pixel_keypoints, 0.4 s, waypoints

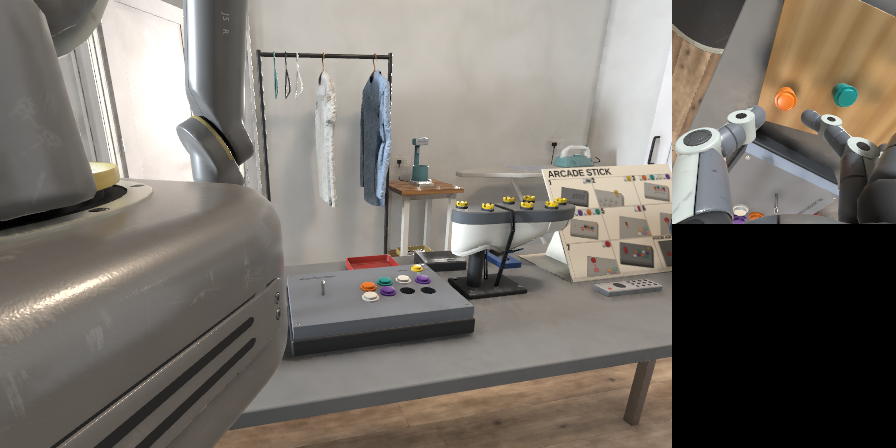R -164 152 551, 2 96 27, -68 -19 71, 40, tips 0 -33 176, 30 124 157, 0 30 178, -30 124 157. Base. Camera 377, -2 -96 -27

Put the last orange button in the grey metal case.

R392573524409686521391661525t500500500i500500500m500499500r500500500 B500500500
